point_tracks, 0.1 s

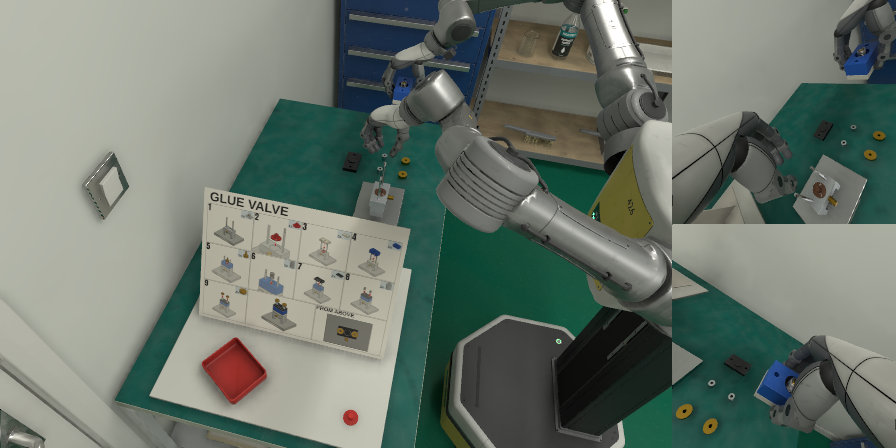R 184 -363 1316, -4 71 71, -97 -19 14, 37, tips 14 23 134, 25 76 135, 7 77 135, -12 76 131. L 119 -182 1126, -2 65 76, 77 50 -40, 24, tips 15 -31 134, 25 -71 135, 6 -71 136, -11 -71 131. Base. Camera 963, 2 -64 -77
0: (407.4, 51.2, 1.232)
1: (411.1, 94.3, 1.313)
2: (390.9, 91.2, 1.320)
3: (0.014, 0.023, 0.134)
4: (0.025, 0.076, 0.135)
5: (0.007, 0.077, 0.135)
6: (-0.012, 0.076, 0.131)
10: (390.5, 104.5, 1.035)
11: (392.6, 150.8, 1.117)
12: (377.6, 142.8, 1.135)
13: (0.015, -0.031, 0.134)
14: (0.025, -0.071, 0.135)
15: (0.006, -0.071, 0.136)
16: (-0.011, -0.071, 0.131)
base: (0.000, 0.000, 0.000)

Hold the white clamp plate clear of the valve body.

0: (407.4, 50.8, 1.231)
1: (408.4, 93.5, 1.313)
2: (393.5, 91.2, 1.319)
3: (0.016, 0.047, 0.128)
4: (0.024, 0.064, 0.132)
5: (0.006, 0.070, 0.133)
6: (-0.011, 0.073, 0.131)
10: (388.7, 117.5, 1.060)
11: (390.8, 161.7, 1.143)
12: (376.2, 153.8, 1.161)
14: (0.025, -0.070, 0.136)
16: (-0.011, -0.072, 0.131)
